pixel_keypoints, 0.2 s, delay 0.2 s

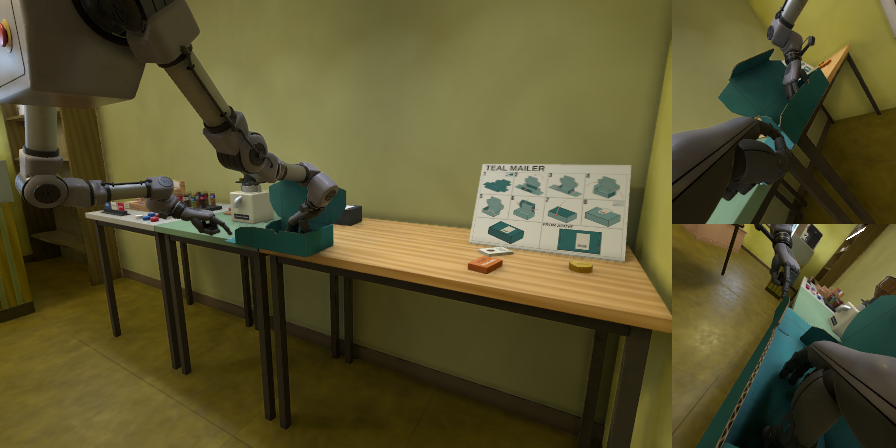R -120 70 1165, 4 97 25, -77 -13 63, 64, tips 15 9 124, 24 87 125, 5 88 125, -14 88 122, -37 89 109. L -436 54 1231, 35 90 27, -91 39 -13, 0, tips 32 -78 95, 26 -110 121, 5 -40 64, -11 -37 58, -27 -36 55. Base. Camera 1110, -2 -98 -21

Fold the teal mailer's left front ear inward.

R460484497472539493453533498t500498500i500500500m500500500r500500500l500499500 L361481472375529473380526474t501500500i500500500m500501500r500500500l500500500 B500500500
